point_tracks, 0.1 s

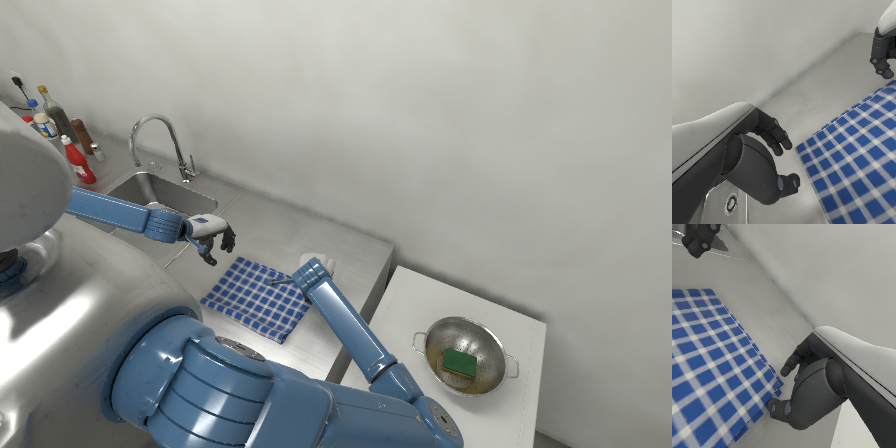R -86 212 1232, -4 68 73, 4 -73 68, 28, tips 21 32 176, 22 101 178, 9 62 106, -14 58 94, -30 55 85. L -385 99 1242, -2 68 73, -44 65 -62, 45, tips 22 -34 176, 34 -99 178, 9 -100 178, -14 -57 94, -30 -55 85. Camera 1149, 3 -69 -72
0: (308.0, 265.7, 1.144)
1: (308.0, 293.8, 1.216)
2: (309.2, 281.5, 1.248)
3: (0.021, 0.032, 0.176)
4: (0.022, 0.101, 0.178)
5: (0.009, 0.062, 0.106)
6: (-0.014, 0.058, 0.094)
7: (-0.030, 0.055, 0.085)
10: (210.5, 228.5, 1.155)
11: (212.3, 259.7, 1.223)
12: (224.7, 246.1, 1.262)
13: (0.022, -0.034, 0.176)
14: (0.034, -0.099, 0.178)
15: (0.009, -0.100, 0.178)
16: (-0.014, -0.057, 0.094)
17: (-0.030, -0.055, 0.085)

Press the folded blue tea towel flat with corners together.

0: (308.1, 265.8, 1.144)
1: (308.1, 293.9, 1.216)
2: (309.3, 281.4, 1.249)
4: (0.021, 0.101, 0.178)
5: (0.009, 0.062, 0.105)
6: (-0.014, 0.058, 0.093)
7: (-0.030, 0.056, 0.084)
10: (210.6, 228.5, 1.155)
11: (212.3, 259.7, 1.223)
12: (224.7, 246.1, 1.262)
13: (0.021, -0.033, 0.177)
14: (0.034, -0.100, 0.178)
17: (-0.030, -0.055, 0.084)
